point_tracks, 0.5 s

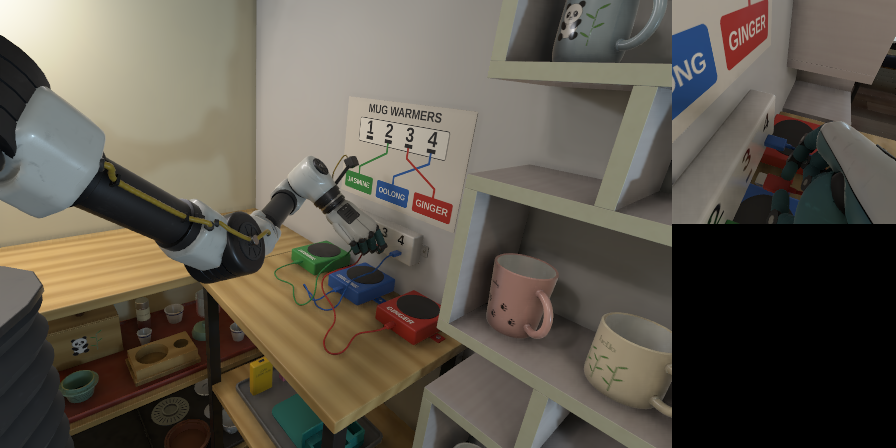R 84 61 876, 34 72 61, 62 32 -72, 4, tips 18 33 107, 18 59 109, 7 45 62, -10 43 55, -22 42 51. Base. Camera 472, 8 -93 -35
0: (355.8, 210.8, 0.803)
1: (368.1, 247.4, 0.885)
2: (375.3, 251.3, 0.868)
3: (0.018, 0.033, 0.107)
4: (0.018, 0.059, 0.109)
5: (0.007, 0.045, 0.062)
6: (-0.010, 0.043, 0.055)
7: (-0.022, 0.042, 0.051)
base: (0.000, 0.000, 0.000)

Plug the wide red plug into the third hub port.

0: (359.9, 210.5, 0.807)
1: (371.7, 246.7, 0.889)
2: (377.9, 249.9, 0.875)
3: (0.018, 0.041, 0.103)
4: (0.020, 0.049, 0.103)
5: (0.007, 0.045, 0.063)
6: (-0.010, 0.044, 0.056)
7: (-0.021, 0.042, 0.051)
base: (0.000, 0.000, 0.001)
